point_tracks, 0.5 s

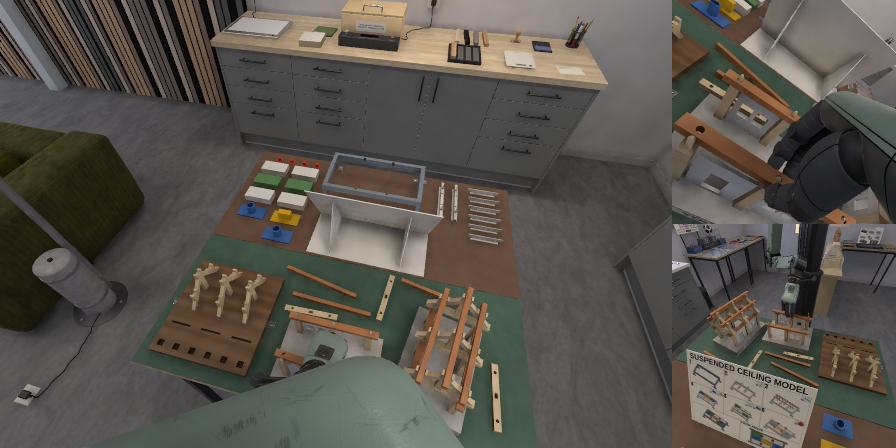R -33 340 789, 1 65 76, 34 -72 61, 14, tips 20 36 149, 31 68 150, 8 69 150, -13 49 74. Base. Head 72 50. Camera 948, 0 -65 -76
0: (319.0, 345.9, 0.698)
1: (318.9, 370.9, 0.779)
2: (323.9, 357.2, 0.799)
3: (0.020, 0.036, 0.149)
4: (0.031, 0.068, 0.150)
5: (0.008, 0.069, 0.150)
6: (-0.013, 0.049, 0.074)
base: (0.000, 0.000, 0.000)
head: (1.252, 0.869)

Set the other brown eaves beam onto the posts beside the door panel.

0: (318.6, 341.9, 0.680)
1: (319.6, 365.1, 0.765)
2: (322.7, 356.7, 0.778)
3: (0.020, 0.045, 0.146)
4: (0.030, 0.062, 0.148)
5: (0.008, 0.064, 0.148)
6: (-0.013, 0.050, 0.069)
head: (1.249, 0.869)
